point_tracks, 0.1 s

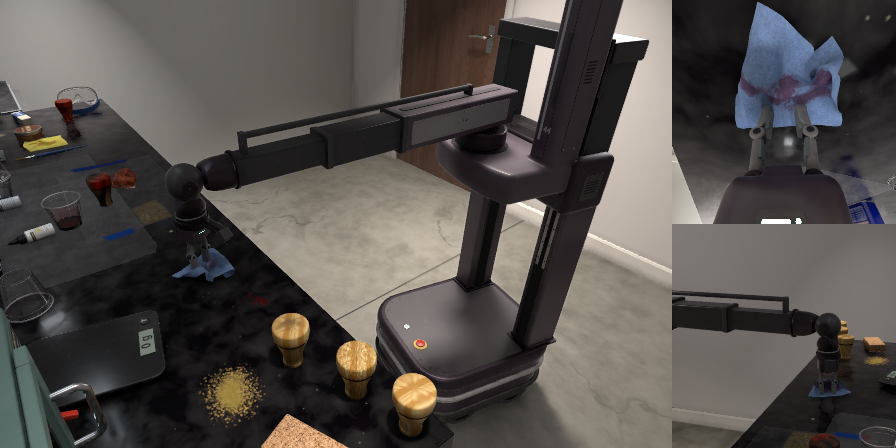R -299 82 1011, 1 85 53, -49 46 -74, 23. Camera 1515, -1 -85 -53
0: (190.0, 213.4, 0.948)
1: (206.3, 255.1, 1.027)
2: (192.6, 265.3, 0.995)

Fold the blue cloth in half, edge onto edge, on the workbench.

0: (192.0, 213.3, 0.950)
1: (207.1, 254.8, 1.030)
2: (195.4, 265.3, 0.997)
